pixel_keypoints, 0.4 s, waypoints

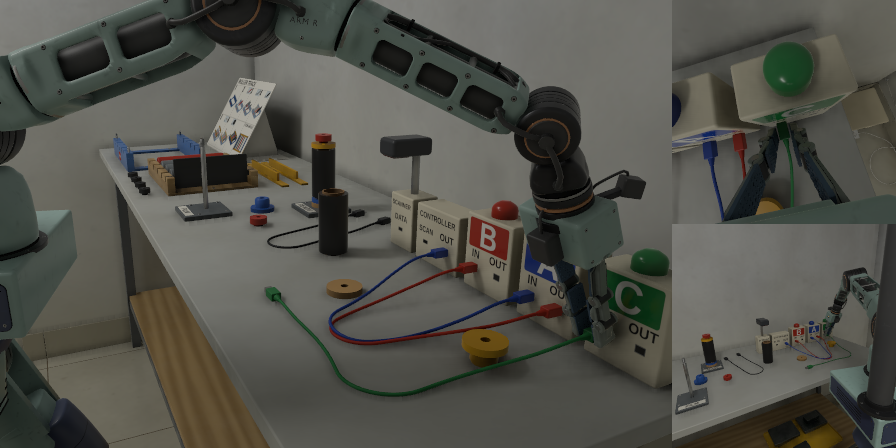R 324 127 750, 35 83 44, 43 27 -86, 22. Base. Camera 1244, 0 -96 -29

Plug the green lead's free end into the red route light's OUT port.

R733527495734631500766655490 B500500500
